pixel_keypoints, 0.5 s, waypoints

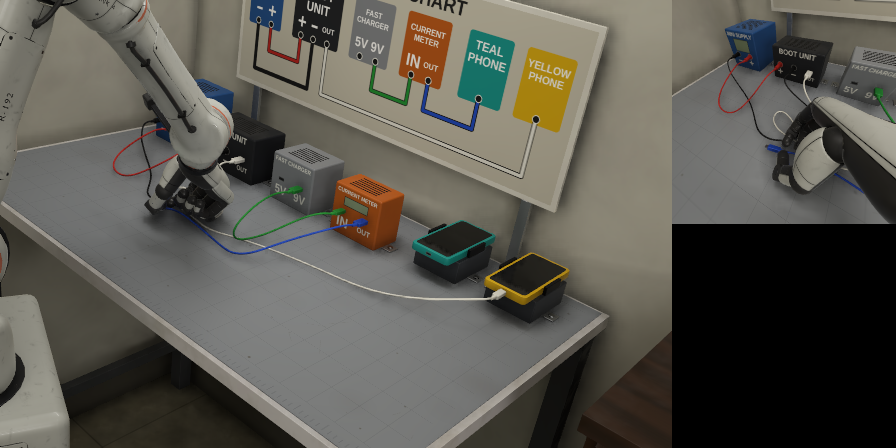R -322 -27 1486, -64 61 47, 48 -16 86, 0, tips 24 52 155, 25 83 157, 9 62 105, -15 57 94, -31 55 85. Base. Camera 674, 14 -89 -44

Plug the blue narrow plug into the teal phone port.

R361417501322479501329478501t501509496i502489495m500499496r500500495l500501496 B500500500
